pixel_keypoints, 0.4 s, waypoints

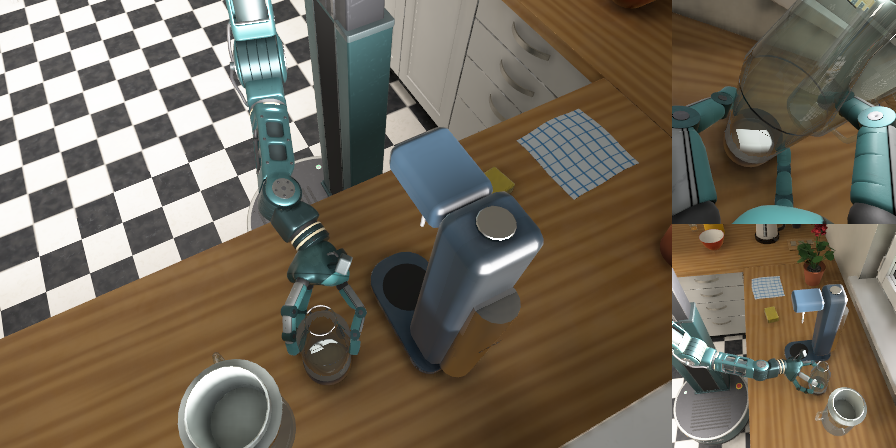R -34 187 749, -5 98 -17, -100 -3 7, 91, tips 0 -61 153, 43 25 152, -44 26 152. Camera 1693, -4 -50 -86

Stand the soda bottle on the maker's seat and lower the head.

R481555481507674481447669480t500522498i484489497m518487497
